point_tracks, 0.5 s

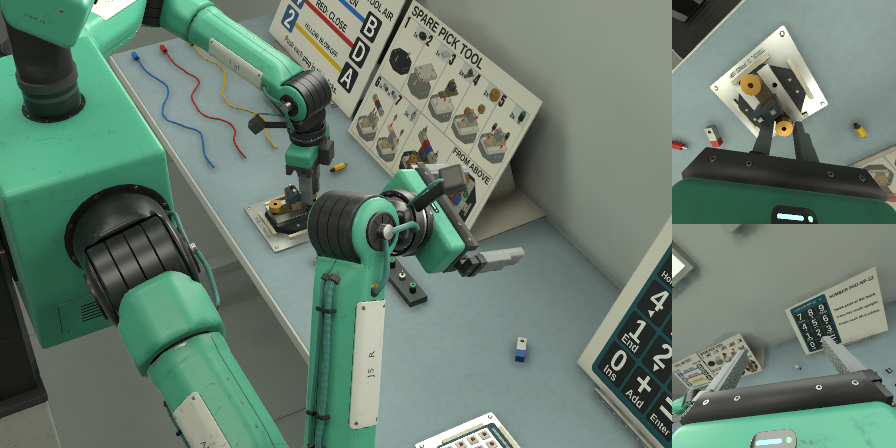R 169 -10 1205, 73 -6 68, 47 78 -43, 110. L -47 -60 1938, 3 77 64, 31 -61 73, 28. Base. Camera 2125, -2 -77 -64
0: (411.3, 220.4, 1.123)
1: (453.4, 171.0, 1.232)
2: (513.1, 258.8, 1.177)
10: (306.3, 136.8, 1.861)
11: (313.6, 182.8, 1.955)
12: (305.0, 198.2, 1.920)
base: (0.000, 0.000, 0.000)

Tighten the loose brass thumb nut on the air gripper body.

0: (411.0, 220.6, 1.123)
1: (453.2, 171.1, 1.232)
2: (512.9, 258.9, 1.177)
10: (306.4, 128.3, 1.848)
11: (305.2, 174.9, 1.943)
12: (312.8, 190.1, 1.907)
